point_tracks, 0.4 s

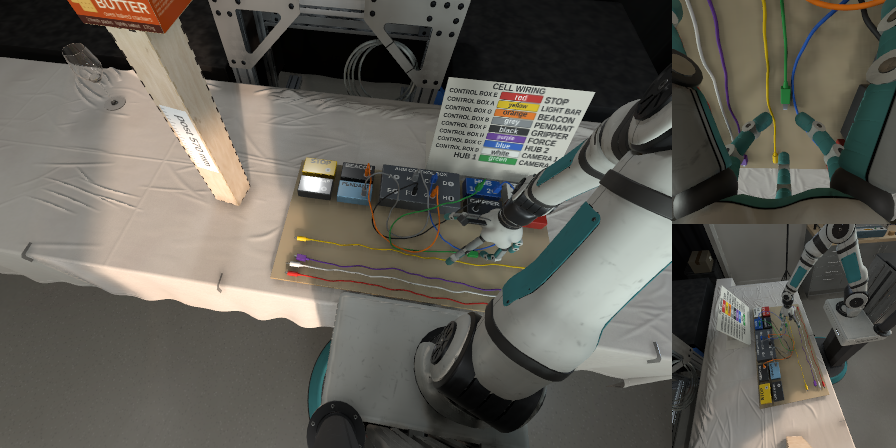R 403 58 848, -3 47 88, 88 -41 25, 135, tips 0 -118 127, 112 -37 129, 13 18 147, -51 70 146, -22 -8 146. Base. Camera 870, 0 -47 -88
0: (502.4, 224.0, 0.742)
1: (458.2, 256.1, 0.829)
2: (500.8, 232.4, 0.868)
3: (0.000, -0.118, 0.127)
4: (0.112, -0.037, 0.129)
5: (0.013, 0.018, 0.147)
6: (-0.051, 0.070, 0.146)
7: (-0.022, -0.008, 0.146)
base: (0.000, 0.000, 0.000)

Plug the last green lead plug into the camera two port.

0: (504.0, 225.0, 0.749)
1: (460.7, 258.1, 0.833)
2: (503.0, 235.0, 0.873)
5: (0.013, 0.017, 0.146)
7: (-0.021, -0.008, 0.146)
